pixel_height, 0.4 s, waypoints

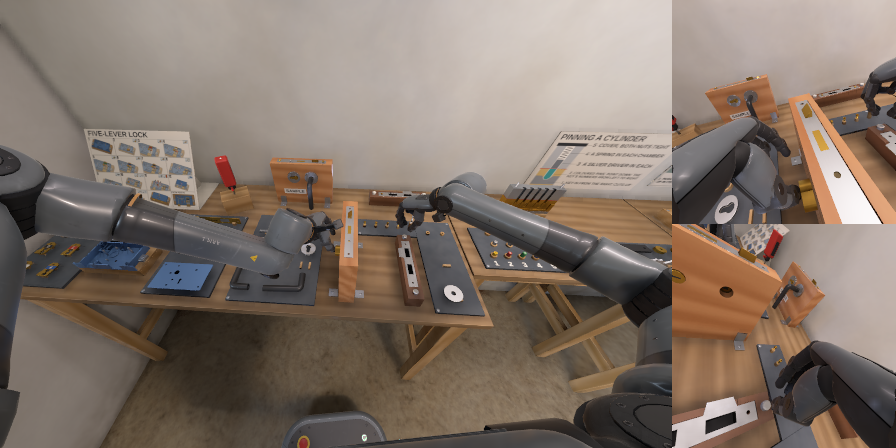R 230 519 507, 0 100 0, -66 0 75, 11, tips 17 33 124, 25 61 124, 6 61 125, -13 40 67. L -16 486 418, 38 92 7, 14 2 -99, 25, tips 17 -17 123, 26 -75 125, 6 -44 74, -13 -40 67. Base. Camera 612, 0 71 70, 100 0 0

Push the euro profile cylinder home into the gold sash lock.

R406224094500500500501t500500500i500500500m500500500r500500499 L331238129500500500501t500500500i500500500m500500500r500500500 B500500500
